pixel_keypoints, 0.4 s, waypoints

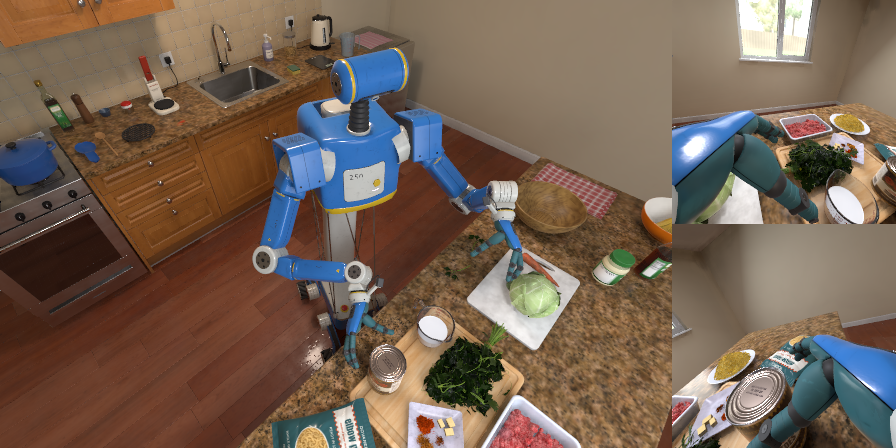R 110 356 967, 59 80 -10, -74 50 -45, 96, tips 15 -25 116, 21 120 115, 4 119 118. L 455 121 999, -53 82 21, -66 -55 51, 96, tips 15 12 123, 21 -106 124, 4 -106 125. Base. Camera 1099, 0 -68 -74

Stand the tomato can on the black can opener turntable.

R522661524562691507535733506t500498499i500497502m500499501 L679510500 B500500500
